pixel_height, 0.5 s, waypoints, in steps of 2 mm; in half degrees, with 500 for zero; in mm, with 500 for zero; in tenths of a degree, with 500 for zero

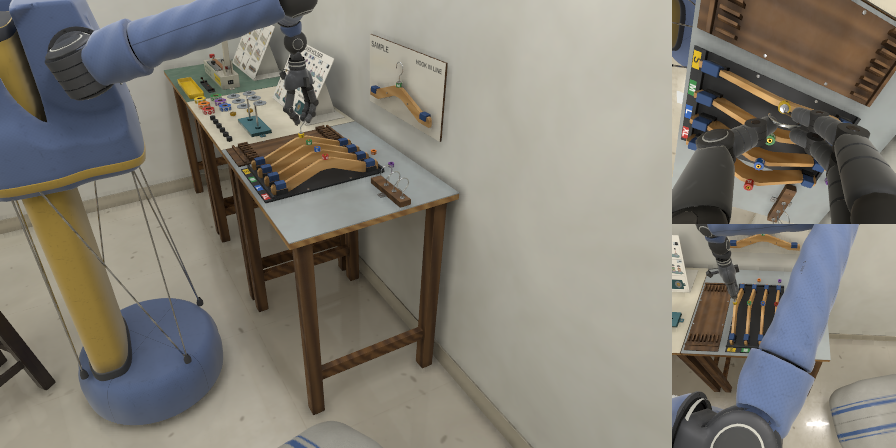R -150 663 1744, 0 100 -1, 70 1 71, 16, tips 0 -20 176, 15 19 178, -15 19 177. Base. Camera 1651, -2 54 84, 100 4 0

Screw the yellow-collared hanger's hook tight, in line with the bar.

R300117494500522500501t500499500i500501500m500501501 B500501500
